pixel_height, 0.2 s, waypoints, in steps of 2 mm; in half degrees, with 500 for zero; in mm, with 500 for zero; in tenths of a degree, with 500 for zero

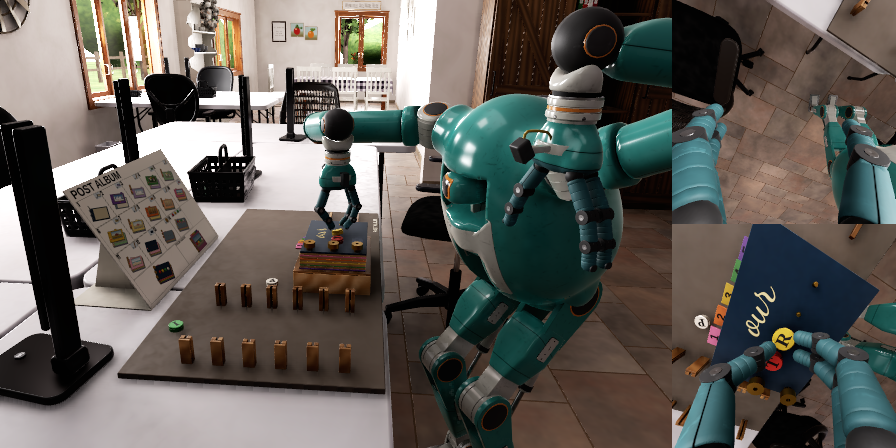R 9 389 1038, 2 100 0, 90 -1 43, 18, tips 0 -17 145, 12 18 146, -12 17 146. L 282 222 555, 0 100 0, -35 0 94, 126, tips 0 75 145, 12 -74 147, -12 -74 147. Base. Camera 1275, 0 35 94, 100 -1 0

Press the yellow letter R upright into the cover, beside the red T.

R337222443500500500496t500501501i500496501m500497501 B500500500
